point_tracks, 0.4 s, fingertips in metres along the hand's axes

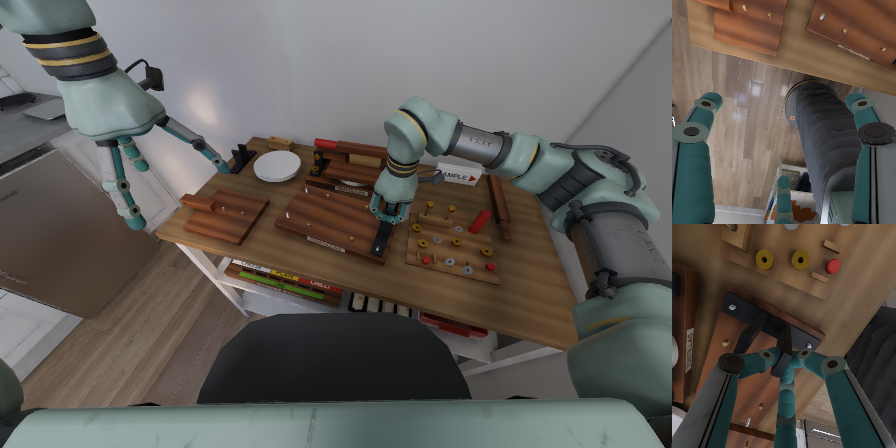R 133 -21 571, 1 61 80, -42 73 -55, 3, tips 0 -11 145, 5 7 143, -5 7 143. L -264 -67 354, 0 64 77, 89 -35 29, 142, tips 0 82 147, 71 -41 147, -71 -41 147. Base. Camera 553, 0 -64 -77
0: (396.8, 178.7, 0.476)
1: (388.5, 211.5, 0.578)
2: (385.8, 217.9, 0.565)
3 thumb: (0.000, -0.011, 0.145)
4 index: (0.005, 0.007, 0.143)
5 middle: (-0.005, 0.007, 0.143)
10: (108.0, 99.3, 0.261)
11: (220.8, 166.0, 0.377)
12: (106.6, 196.4, 0.330)
13 thumb: (0.000, 0.082, 0.147)
14 index: (0.071, -0.041, 0.147)
15 middle: (-0.071, -0.041, 0.147)
base: (0.000, 0.000, 0.000)

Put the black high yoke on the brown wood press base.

0: (396.2, 180.8, 0.479)
1: (388.3, 212.5, 0.582)
2: (385.3, 219.6, 0.568)
3 thumb: (0.000, 0.002, 0.138)
4 index: (-0.007, -0.002, 0.134)
5 middle: (0.007, -0.001, 0.134)
10: (108.0, 99.4, 0.261)
11: (220.8, 166.1, 0.377)
12: (106.7, 196.5, 0.330)
